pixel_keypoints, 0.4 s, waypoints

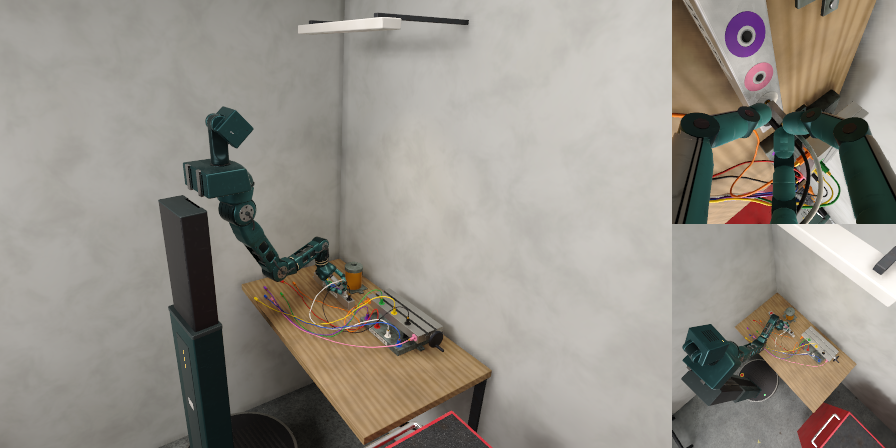R 34 303 1969, 68 72 11, 70 -59 -41, 9, tips 0 -22 153, 7 4 148, -8 4 148. Base. Camera 1940, 2 -93 -37

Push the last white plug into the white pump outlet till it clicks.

R489571502503601503510595501t500499500i480488484m520488484
